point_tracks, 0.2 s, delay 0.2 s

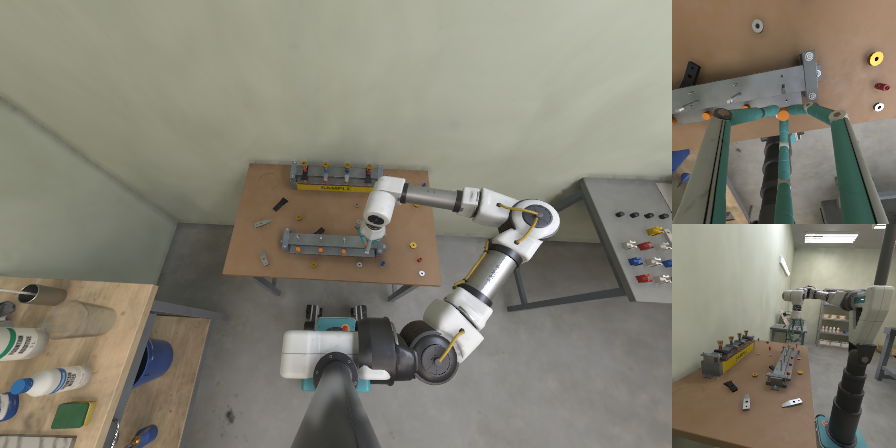R 123 78 955, 1 41 91, 73 62 -29, 12, tips 0 -14 198, 10 5 199, -10 6 199. Base. Camera 1028, 0 -41 -91
0: (370.4, 231.3, 0.845)
1: (363.4, 240.4, 0.959)
2: (369.7, 245.7, 0.950)
3: (0.000, -0.014, 0.198)
4: (0.010, 0.005, 0.199)
5: (-0.010, 0.006, 0.199)
base: (0.000, 0.000, 0.000)

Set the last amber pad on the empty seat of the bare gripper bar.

0: (370.0, 237.8, 0.882)
1: (364.3, 247.2, 0.994)
2: (368.6, 249.8, 0.989)
3: (0.000, -0.003, 0.194)
4: (-0.007, -0.004, 0.192)
5: (0.008, -0.005, 0.192)
